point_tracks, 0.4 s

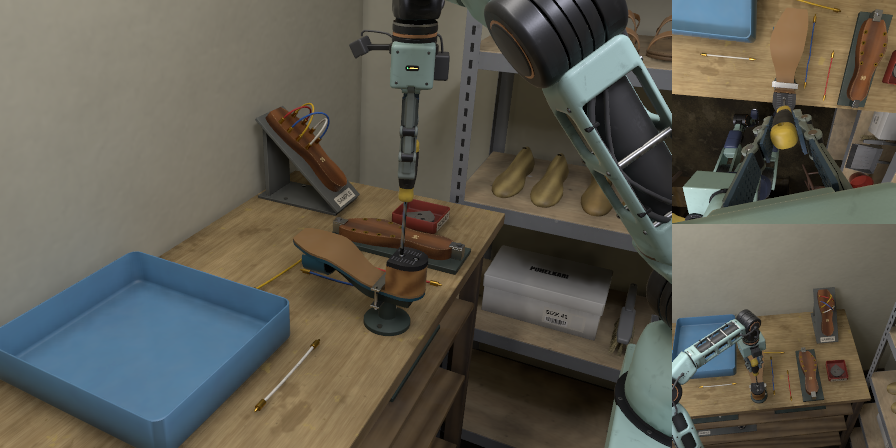R 110 -98 962, 0 89 45, 13 -44 89, 30. Base. Camera 657, 0 -89 -45
0: (410.9, 82.1, 0.908)
1: (405.8, 165.2, 0.940)
2: (406.9, 153.7, 0.984)
base: (0.000, 0.000, 0.000)

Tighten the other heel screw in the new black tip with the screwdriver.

0: (409.7, 76.8, 0.904)
1: (403.9, 159.3, 0.940)
2: (407.6, 150.2, 0.976)
